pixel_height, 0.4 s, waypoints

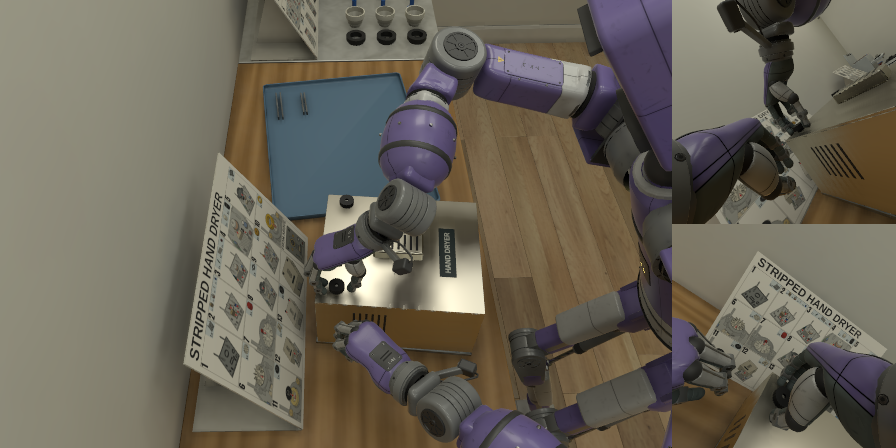R -10 861 561, 1 100 1, -100 1 6, 33, tips 15 23 125, 23 71 126, 6 71 125, -10 40 66. L 14 895 466, -41 82 41, 58 58 -57, 12, tips 15 -33 125, 23 -60 126, 6 -60 125, -10 -40 66. Base. Camera 1027, -1 78 63, 100 1 0

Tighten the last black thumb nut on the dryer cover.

R336284166500485500485t500506500i500494500m500494500r500501499 L351344131500500500501t500500500i500500500m500500500r500500500 B500500500
